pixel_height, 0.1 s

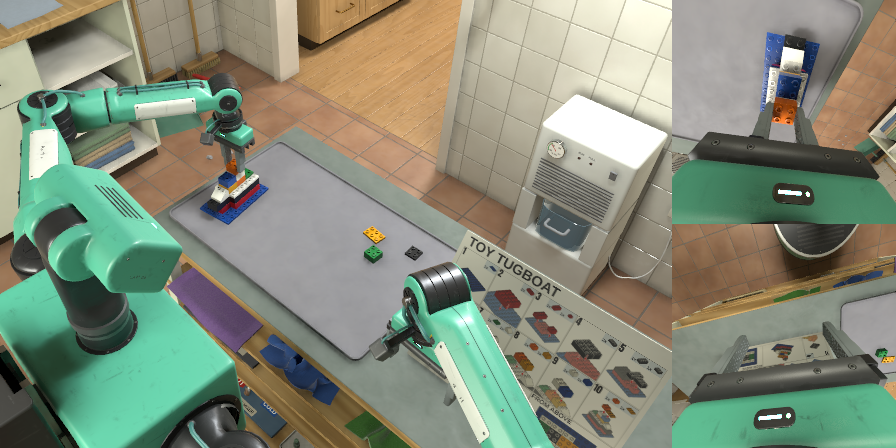R 144 903 539, 0 100 0, -69 0 72, 110. L -243 1043 1208, 0 100 0, -82 0 57, 31. Base. Camera 1158, 1 72 69, 100 -1 0

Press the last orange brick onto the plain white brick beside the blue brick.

R420371255500500500500 L234164110500500500488 B500500500
